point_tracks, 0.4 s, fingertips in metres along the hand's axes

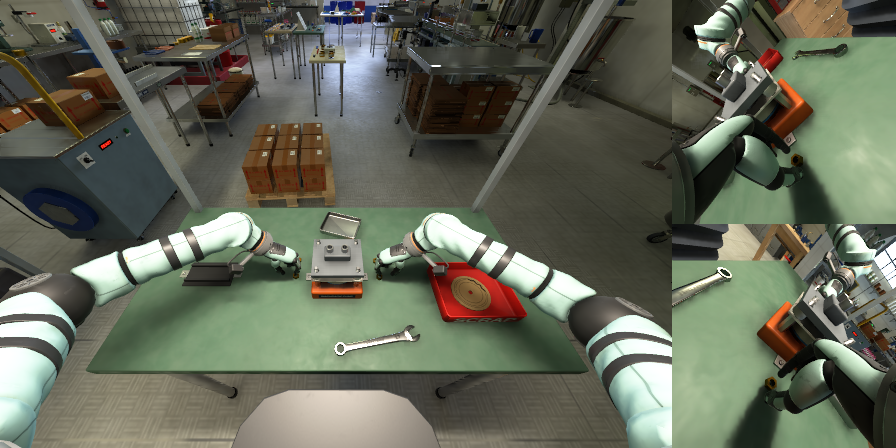R 143 138 639, 1 69 73, -100 -6 7, 13, tips 13 21 105, 13 57 105, 5 37 62. L -133 136 640, 0 69 72, -100 6 -5, 13, tips 13 -21 104, 13 -58 105, 5 -37 63. Base. Head 0 42. Camera 599, 0 -69 -73
0: (392.9, 245.6, 0.551)
1: (391.3, 271.9, 0.637)
2: (379.4, 271.0, 0.640)
3 thumb: (0.013, 0.021, 0.105)
4 index: (0.013, 0.057, 0.105)
5 middle: (0.005, 0.037, 0.062)
10: (280.8, 244.5, 0.553)
11: (282.4, 271.0, 0.639)
12: (294.1, 270.1, 0.641)
13 thumb: (0.013, -0.021, 0.104)
14 index: (0.013, -0.058, 0.105)
15 middle: (0.005, -0.037, 0.063)
base: (0.000, 0.000, 0.000)
head: (0.001, 0.733)

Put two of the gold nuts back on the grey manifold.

0: (384.6, 250.1, 0.576)
1: (384.0, 274.8, 0.662)
2: (372.7, 274.2, 0.664)
10: (287.7, 249.0, 0.578)
11: (288.3, 273.5, 0.665)
12: (299.7, 273.7, 0.665)
